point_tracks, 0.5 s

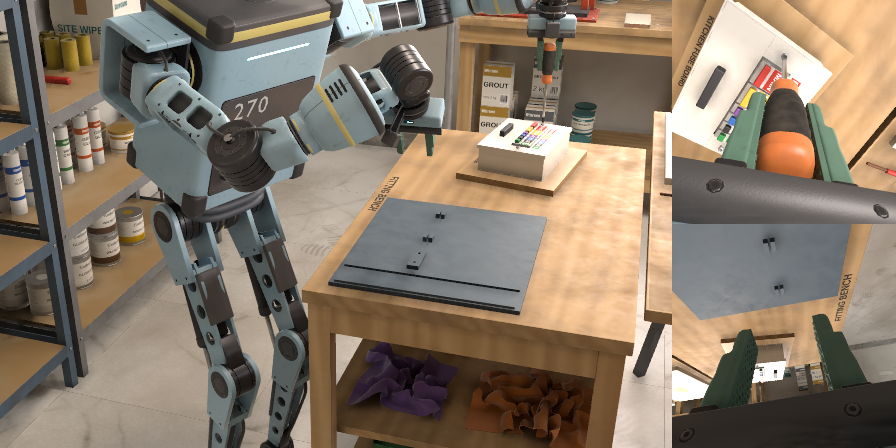R 147 -142 1654, 14 52 84, -97 -10 23, 44. L 521 -390 2202, 1 91 42, 99 4 -12, 29. Base. Camera 1678, -1 -90 -43
0: (409.4, 105.1, 1.553)
1: (431.5, 147.6, 1.646)
2: (397.2, 144.8, 1.661)
10: (551.2, 15.4, 2.152)
11: (557.1, 64.6, 2.199)
12: (536.9, 64.2, 2.205)
base: (0.000, 0.000, 0.000)

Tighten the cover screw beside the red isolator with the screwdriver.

0: (409.2, 104.9, 1.553)
1: (431.4, 147.4, 1.646)
2: (397.1, 144.7, 1.661)
10: (551.0, 18.5, 2.156)
11: (550.7, 67.2, 2.208)
12: (542.9, 67.6, 2.205)
